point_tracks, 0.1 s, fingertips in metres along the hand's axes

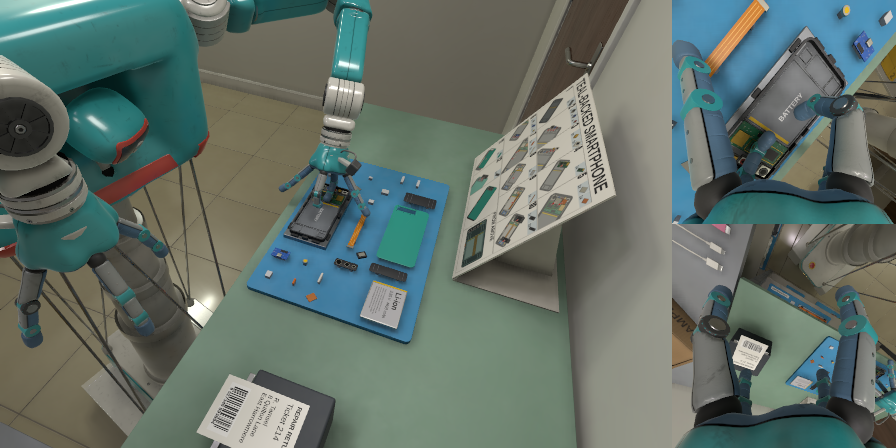R -252 70 431, -6 71 70, 59 -54 60, 126, tips 0 -73 123, 72 0 123, 0 72 123, -72 0 123. L -28 -41 826, -19 91 37, -30 30 -91, 32, tips 0 23 111, 94 0 111, 0 -23 111, -93 0 111. Camera 592, 6 -71 -70
0: (53.4, 206.0, 0.346)
1: (31.1, 336.0, 0.387)
2: (159.3, 248.4, 0.475)
3 thumb: (0.000, -0.073, 0.123)
4 index: (0.072, 0.000, 0.123)
5 middle: (0.000, 0.072, 0.123)
6 ring: (-0.072, 0.000, 0.123)
10: (332.8, 146.6, 0.782)
11: (317.5, 206.7, 0.802)
12: (325.7, 200.3, 0.849)
13 thumb: (0.000, 0.023, 0.111)
14 index: (0.094, 0.000, 0.111)
15 middle: (0.000, -0.023, 0.111)
16 ring: (-0.093, 0.000, 0.111)

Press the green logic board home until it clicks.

0: (53.1, 205.8, 0.346)
1: (30.9, 335.9, 0.387)
2: (159.1, 248.3, 0.475)
10: (332.3, 149.5, 0.786)
11: (317.1, 209.1, 0.807)
12: (325.3, 202.6, 0.854)
13 thumb: (0.000, 0.022, 0.111)
14 index: (0.096, 0.000, 0.109)
16 ring: (-0.097, 0.000, 0.108)
